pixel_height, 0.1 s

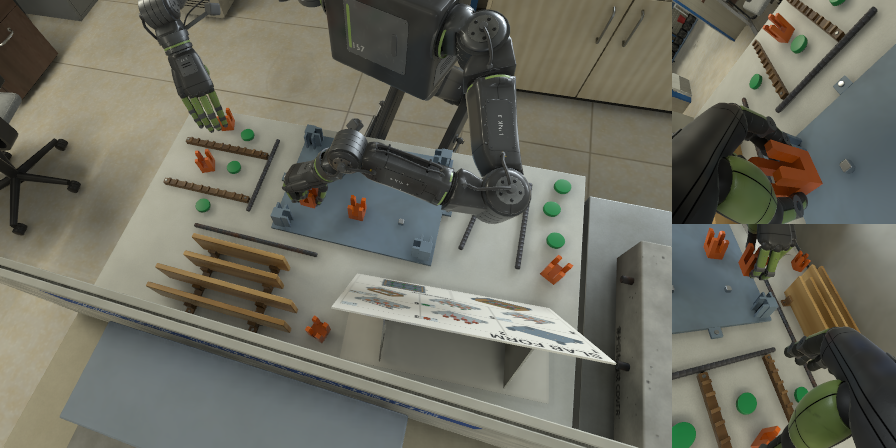R -356 725 682, 1 100 0, 40 0 -92, 96, tips 15 -12 123, 21 106 124, 4 106 125, -13 107 122, -28 104 102. L -141 822 478, -6 99 -15, 94 0 -33, 31, tips 15 -23 124, 23 -69 125, 7 -69 125, -10 -42 56, -22 -42 51. Base. Camera 916, -8 89 44, 100 9 0

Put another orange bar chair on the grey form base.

R214105191500500500500 L310194064500496500485t501484496i499508498m500508497r500500500l500500500
